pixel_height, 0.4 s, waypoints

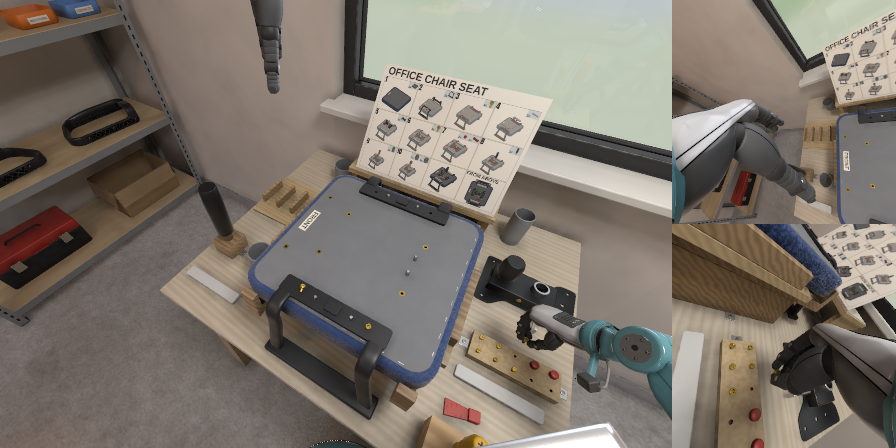R 423 646 240, 0 100 0, -32 0 95, 2, tips 15 37 124, 24 56 126, 6 52 125. L -87 155 433, 0 100 0, 14 0 -99, 96, tips 15 12 123, 21 -106 124, 4 -106 125. Base. Camera 745, 0 75 67, 100 0 0

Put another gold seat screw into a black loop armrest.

R518267225500498500498t500503499i499498499m500499500 L272065590 B500500500
